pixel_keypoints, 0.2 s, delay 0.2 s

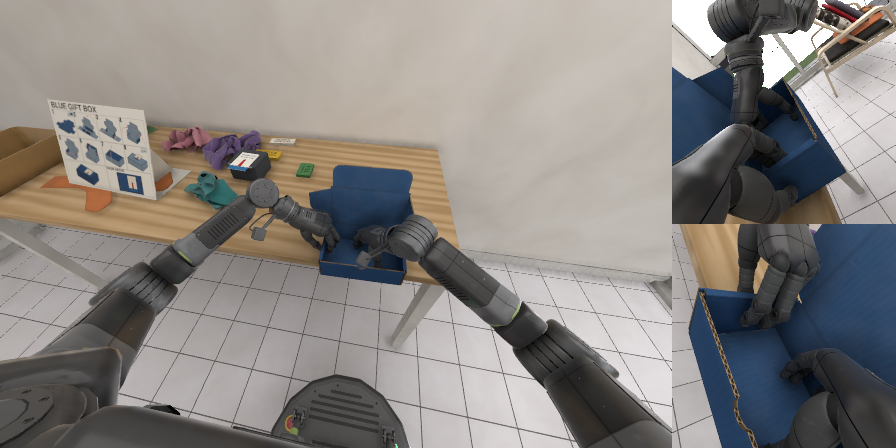R 89 94 641, 1 66 75, -47 -66 59, 79, tips 15 0 125, 23 93 126, 6 96 124, -10 41 65, -22 39 59. L -32 66 632, 22 66 71, -96 4 26, 7, tips 15 -37 123, 24 -59 125, 6 -59 124, -10 -43 55, -22 -42 51. Base. Head 10 45. Camera 1357, -1 -67 -74

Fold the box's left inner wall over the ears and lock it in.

R535514515540572513522534512t500500500i500500500m500498501r500500499l500500500 L475485479481531483494531479t500507499i500493500m500493500r500501502l501501501 B500500500 E499500
